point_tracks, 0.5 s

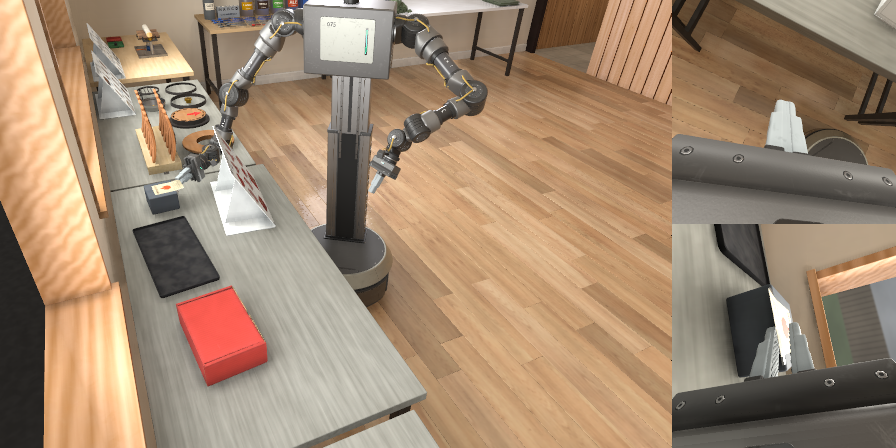R -642 -181 2047, -45 59 -66, -10 -77 -62, 14. L 138 -129 1877, -47 86 18, -61 -47 64, 0. Base. Camera 1125, 3 -82 -57
0: (197.4, 164.0, 2.127)
1: (180.0, 182.4, 2.057)
2: (177.6, 175.6, 2.036)
10: (387.1, 160.5, 1.855)
11: (369.7, 187.6, 1.883)
12: (373.2, 189.9, 1.870)
base: (0.000, 0.000, 0.000)

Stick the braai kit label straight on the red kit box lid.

0: (197.2, 163.1, 2.125)
1: (179.3, 180.2, 2.052)
2: (177.9, 176.1, 2.039)
10: (387.1, 160.5, 1.856)
11: (369.6, 187.5, 1.884)
12: (373.4, 189.9, 1.870)
